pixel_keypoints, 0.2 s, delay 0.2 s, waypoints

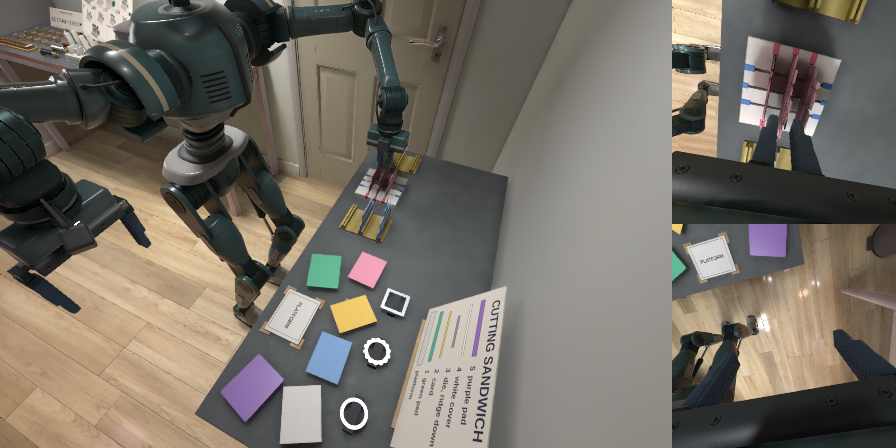R -326 65 452, 0 67 75, -43 67 -60, 110. L 147 -179 969, 0 67 74, 91 31 -28, 16. Base. Camera 1513, 0 -67 -75

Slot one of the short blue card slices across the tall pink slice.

L552344506555400504541394507 B501499500
